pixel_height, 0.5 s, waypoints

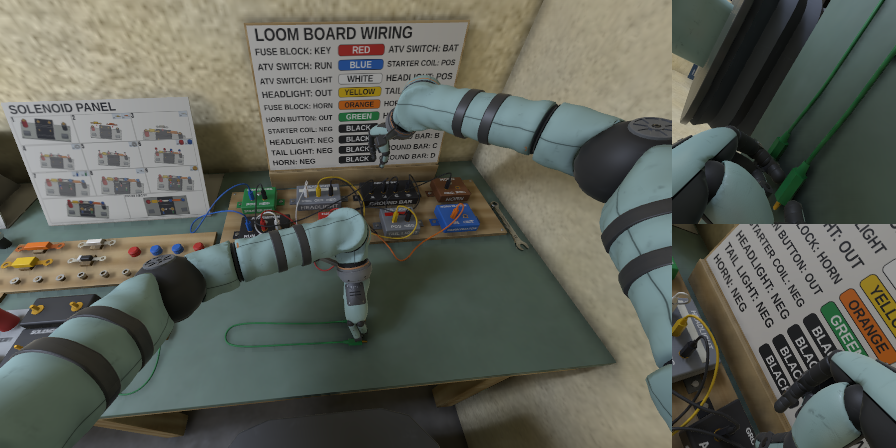R 106 387 559, 5 100 2, -42 0 91, 12, tips 13 22 105, 12 57 105, 5 36 62. L 51 549 219, 20 98 1, -5 0 100, 10, tips 14 -23 90, 15 -55 91, 6 -36 62. Base. Head -5 43. Camera 547, 1 74 67, 100 -1 0

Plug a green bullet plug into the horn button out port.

R377159160500500500499t500500500i500500500m499500500 L357322000500500500493t500495500i500506501m500500500 B500500500
